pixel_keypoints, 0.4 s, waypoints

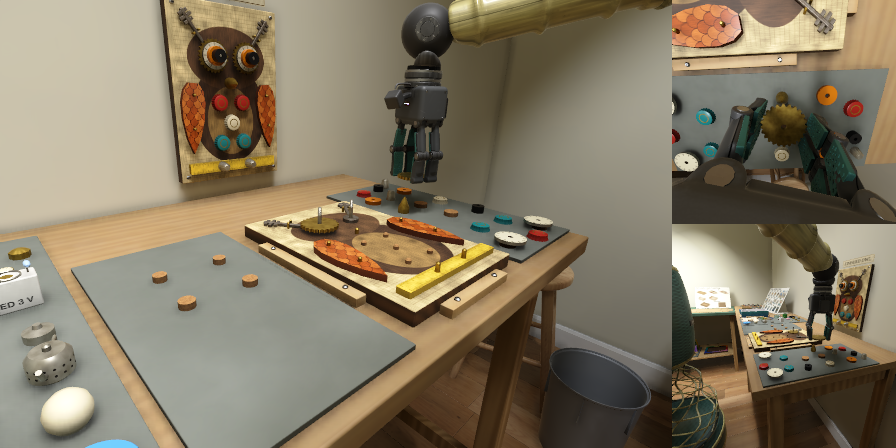R 144 -101 718, -4 94 34, -41 -32 85, 53. Camera 1008, 3 -94 -34

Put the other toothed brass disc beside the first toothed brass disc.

R538312364550431389517421358
